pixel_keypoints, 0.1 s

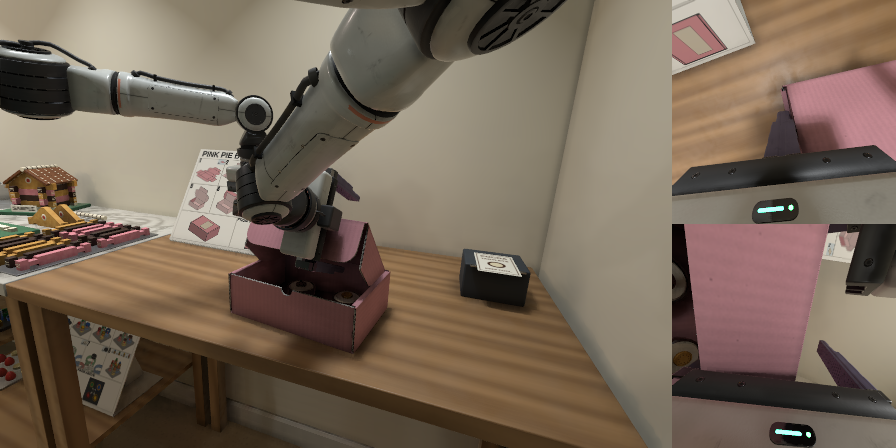R 16 15 619, 39 20 90, 22 -97 13, 128. L -141 52 658, 2 95 31, 86 14 -49, 0. Base. Camera 301, 4 -97 -24

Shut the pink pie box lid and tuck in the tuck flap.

R480490506500568505516455504 L424460505433548502424544506 B500500500
